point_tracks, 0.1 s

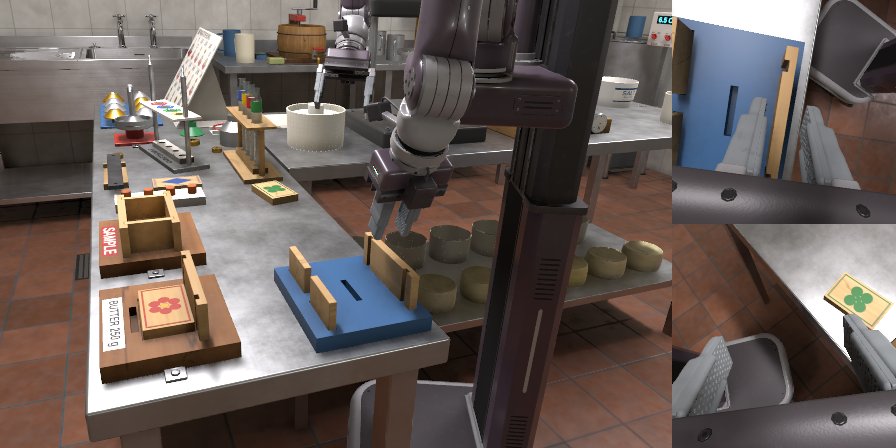R 13 -256 1198, -14 93 -34, -99 -11 11, 94. L 74 2 781, -17 68 71, 93 -12 34, 30. Base. Camera 413, 3 -92 -39
0: (348.2, 55.2, 1.239)
1: (367.7, 104.4, 1.192)
2: (314.5, 100.0, 1.204)
10: (412.4, 158.6, 0.695)
11: (405.0, 222.3, 0.789)
12: (372.3, 226.7, 0.772)
base: (0.000, 0.000, 0.000)

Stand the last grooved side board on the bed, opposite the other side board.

0: (348.3, 55.2, 1.239)
1: (367.8, 104.4, 1.193)
2: (314.6, 99.9, 1.205)
10: (412.3, 160.4, 0.696)
11: (404.9, 224.5, 0.790)
12: (372.3, 228.8, 0.773)
